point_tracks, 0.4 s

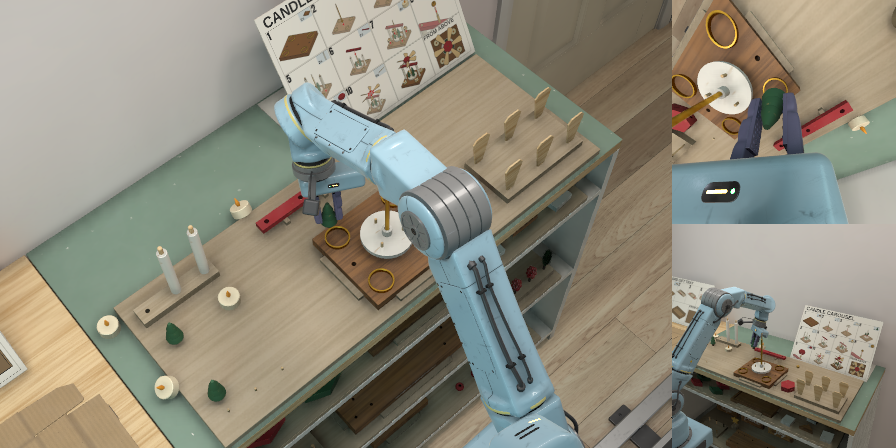R -24 -15 1519, 11 78 61, -98 20 -7, 23. Base. Camera 1400, -5 -54 -84
0: (311.2, 154.1, 1.446)
1: (332.9, 211.4, 1.520)
2: (307.9, 216.3, 1.517)
base: (0.000, 0.000, 0.000)

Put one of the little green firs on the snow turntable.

0: (346.8, 137.9, 1.468)
1: (366.2, 192.7, 1.545)
2: (355.7, 197.9, 1.541)
